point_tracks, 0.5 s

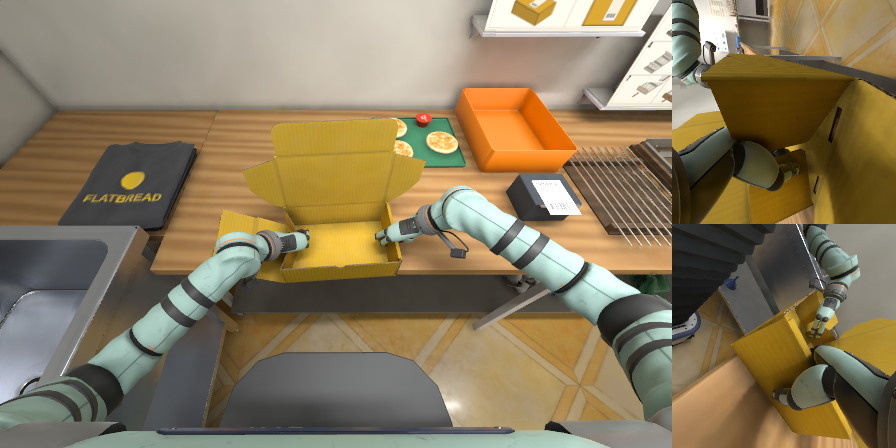R 141 46 667, -2 33 94, -100 5 -4, 8, tips 12 37 103, 18 58 105, 3 58 103. L -99 32 679, -8 -18 98, -99 9 -7, 0, tips 17 -34 103, 18 -43 106, 3 -40 104. Base. Head 0 52. Camera 1426, 0 -57 -82
0: (404.5, 225.7, 0.554)
1: (397.5, 241.1, 0.667)
2: (386.3, 241.6, 0.666)
3: (0.012, 0.037, 0.103)
4: (0.018, 0.058, 0.105)
5: (0.003, 0.058, 0.103)
10: (292.4, 248.2, 0.561)
11: (291.9, 235.8, 0.678)
12: (299.8, 235.1, 0.679)
13: (0.017, -0.034, 0.103)
14: (0.018, -0.043, 0.106)
15: (0.003, -0.040, 0.104)
base: (0.000, 0.000, 0.000)
head: (-0.002, 0.906)

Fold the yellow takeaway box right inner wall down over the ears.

0: (403.1, 228.5, 0.564)
1: (394.8, 243.3, 0.677)
2: (387.0, 243.7, 0.676)
3: (0.013, 0.044, 0.101)
10: (291.6, 251.0, 0.568)
11: (291.7, 236.5, 0.684)
12: (299.5, 235.8, 0.685)
13: (0.018, -0.066, 0.083)
14: (0.014, -0.018, 0.091)
15: (0.005, -0.031, 0.098)
